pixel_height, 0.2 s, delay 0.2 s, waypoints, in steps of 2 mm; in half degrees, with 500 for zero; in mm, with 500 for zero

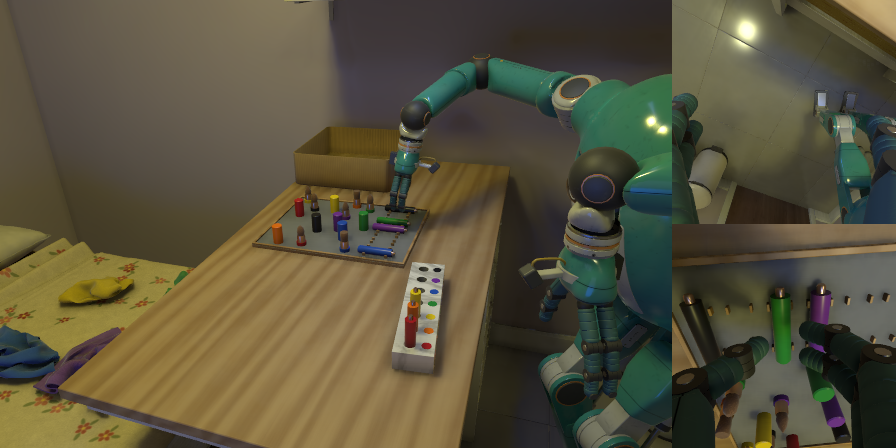R 145 556 1256, -15 99 -1, -34 -6 -94, 23, tips 0 -21 146, 12 20 147, -12 19 147. L 290 456 544, 0 100 0, -8 0 100, 126, tips 0 75 145, 12 -74 147, -12 -74 147. Camera 1411, -2 44 90, 100 4 0

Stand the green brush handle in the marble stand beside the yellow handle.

R395213411499500499501t500500500i500500500m500500500 L569344478500500500500
